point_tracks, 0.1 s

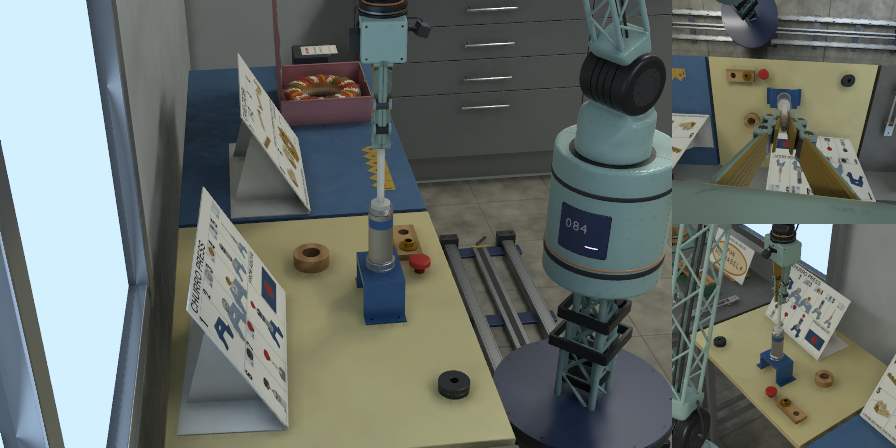R 85 -169 1832, 1 87 50, 2 50 -87, 12. Base. Camera 1993, -2 -86 -50
0: (380.8, 73.9, 1.772)
1: (379.6, 130.2, 1.846)
2: (380.5, 137.3, 1.818)
base: (0.000, 0.000, 0.000)

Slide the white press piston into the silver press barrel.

0: (380.7, 88.2, 1.786)
1: (379.7, 144.8, 1.854)
2: (380.2, 149.4, 1.837)
